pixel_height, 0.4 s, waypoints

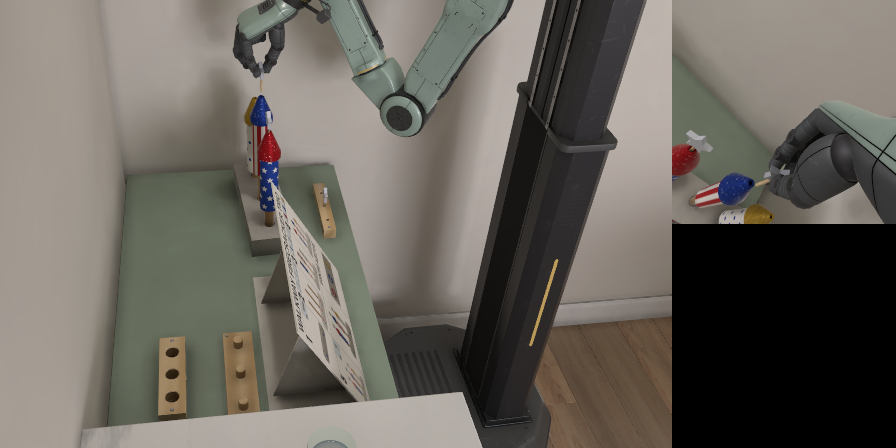R -124 790 1518, -4 98 17, -97 0 -23, 4, tips 19 43 149, 31 65 151, 8 67 150, -13 51 67. Base. Camera 1195, 3 63 78, 100 -5 0

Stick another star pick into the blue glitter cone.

R258066404499500500496t501511496i499493498m500495498r500499501 B500500500
